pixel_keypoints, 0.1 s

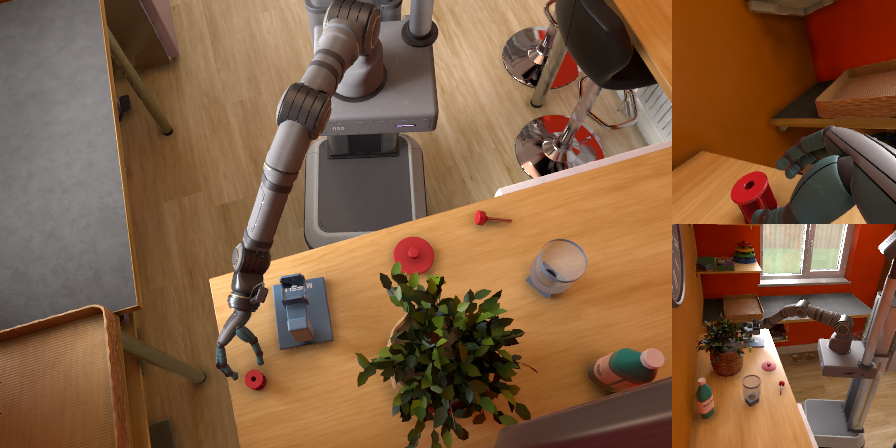R -178 286 1084, 45 89 8, -88 45 -12, 43, tips 13 12 104, 18 68 105, 4 69 105. Camera 1124, -8 -40 -91

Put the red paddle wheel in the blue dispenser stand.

R387644505430709505399734504t500498500i500501500m500500500
